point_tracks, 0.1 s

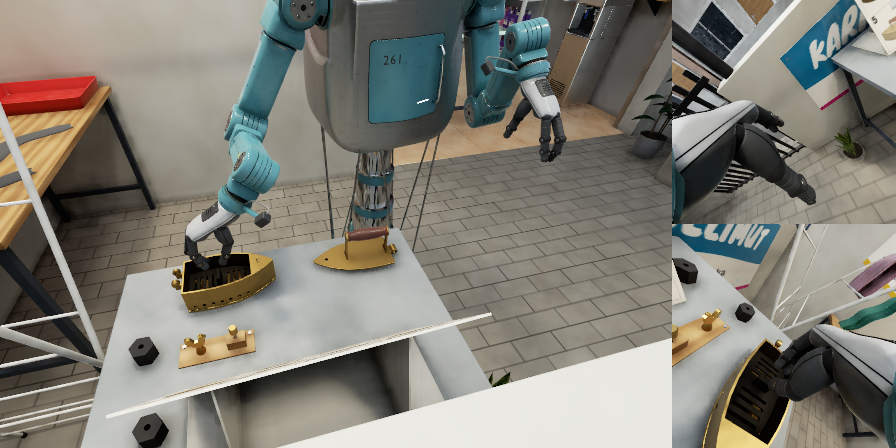R -254 77 728, -5 79 61, -96 12 -23, 18, tips 15 30 124, 21 64 126, 4 64 126. L 430 -180 791, 1 76 65, -37 -60 71, 96, tips 15 12 123, 21 -106 124, 4 -106 125. Base. Camera 618, -1 -76 -65
0: (202.1, 213.6, 0.654)
1: (222.2, 258.7, 0.732)
2: (202.9, 261.4, 0.723)
3: (0.015, 0.030, 0.124)
4: (0.021, 0.064, 0.126)
5: (0.004, 0.064, 0.126)
10: (545.9, 89.7, 0.713)
11: (507.0, 132.7, 0.832)
12: (546.2, 155.1, 0.750)
13: (0.015, 0.012, 0.123)
14: (0.021, -0.106, 0.124)
15: (0.004, -0.106, 0.125)
base: (0.000, 0.000, 0.000)

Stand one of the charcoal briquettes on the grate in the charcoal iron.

0: (199.6, 213.4, 0.649)
1: (220.7, 258.6, 0.728)
2: (200.6, 261.6, 0.718)
3: (0.015, 0.029, 0.124)
4: (0.021, 0.065, 0.126)
5: (0.004, 0.065, 0.126)
10: (545.8, 89.7, 0.713)
11: (507.0, 132.7, 0.832)
12: (546.2, 155.1, 0.750)
